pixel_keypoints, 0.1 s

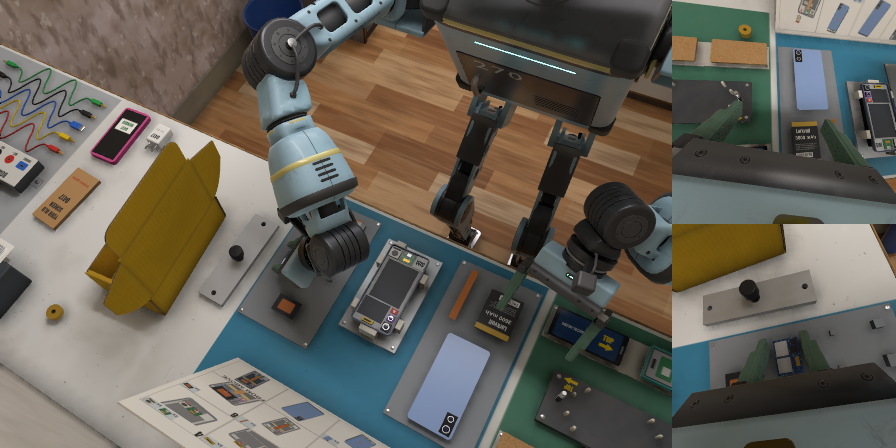R -91 63 1079, -46 12 88, 50 -78 37, 43. L 305 155 883, -35 80 48, -73 -56 40, 110. Base. Camera 1836, -11 -48 -87

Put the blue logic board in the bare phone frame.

R478541500442568501458531499 L743560500 B500500500
